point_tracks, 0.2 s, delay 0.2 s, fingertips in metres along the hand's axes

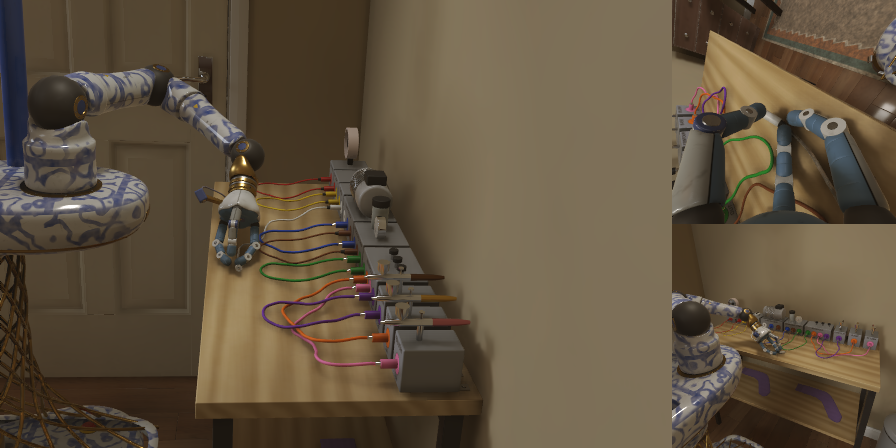R -207 68 1606, -6 86 -50, -2 50 86, 22, tips 0 -32 147, 11 6 146, -10 6 147. Base. Camera 660, 6 -93 -35
0: (239.4, 206.1, 1.667)
1: (231.3, 251.9, 1.588)
2: (233.1, 261.5, 1.624)
3 thumb: (0.000, -0.032, 0.147)
4 index: (0.011, 0.006, 0.146)
5 middle: (-0.010, 0.006, 0.147)
base: (0.000, 0.000, 0.000)

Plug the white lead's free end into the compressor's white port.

0: (240.2, 200.6, 1.669)
1: (231.6, 244.6, 1.585)
2: (233.9, 257.4, 1.633)
4 index: (0.011, 0.007, 0.146)
5 middle: (-0.020, 0.026, 0.150)
